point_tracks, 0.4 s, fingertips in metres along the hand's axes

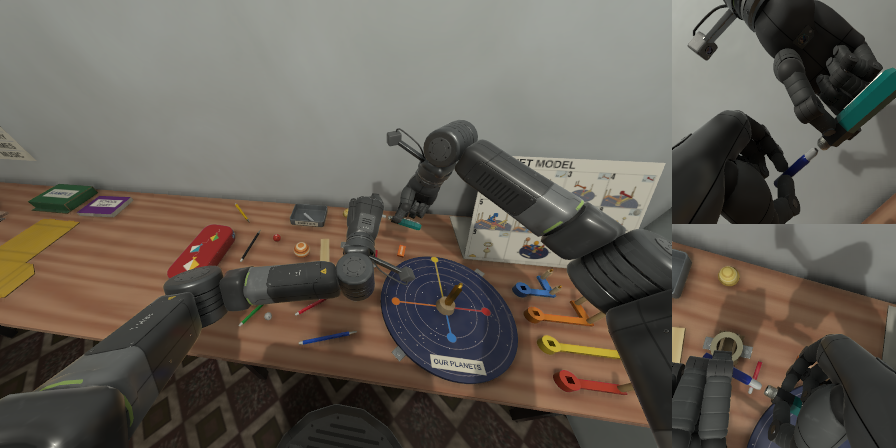R 150 -4 568, -40 86 31, 32 -18 93, 4, tips 17 33 107, 18 59 109, 7 45 63, -10 43 56, -21 42 51. L 84 -37 588, 3 -21 98, -25 94 21, 0, tips 18 -35 106, 19 -54 108, 7 -44 66, -10 -42 59, -21 -41 53. Head 9 38. Camera 553, -2 -71 -70
0: (418.6, 177.6, 0.531)
1: (393.9, 222.2, 0.557)
2: (394.6, 220.6, 0.579)
3 thumb: (0.017, 0.033, 0.107)
4 index: (0.018, 0.059, 0.109)
5 middle: (0.007, 0.045, 0.063)
6 ring: (-0.010, 0.043, 0.056)
7 little: (-0.021, 0.042, 0.051)
10: (373.2, 217.3, 0.470)
11: (365.9, 212.5, 0.590)
12: (368.1, 205.2, 0.586)
13 thumb: (0.018, -0.035, 0.106)
14 index: (0.019, -0.054, 0.108)
15 middle: (0.007, -0.044, 0.066)
16 ring: (-0.010, -0.042, 0.059)
17 little: (-0.021, -0.041, 0.053)
head: (0.150, 0.658)

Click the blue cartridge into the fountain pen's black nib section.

0: (418.7, 177.4, 0.531)
1: (394.1, 222.0, 0.559)
2: (394.6, 220.6, 0.577)
3 thumb: (0.019, 0.058, 0.089)
4 index: (0.024, 0.036, 0.091)
10: (373.4, 216.8, 0.470)
11: (366.0, 212.5, 0.589)
12: (368.1, 205.1, 0.585)
13 thumb: (0.018, -0.038, 0.105)
14 index: (0.020, -0.051, 0.106)
15 middle: (0.007, -0.045, 0.066)
17 little: (-0.022, -0.041, 0.052)
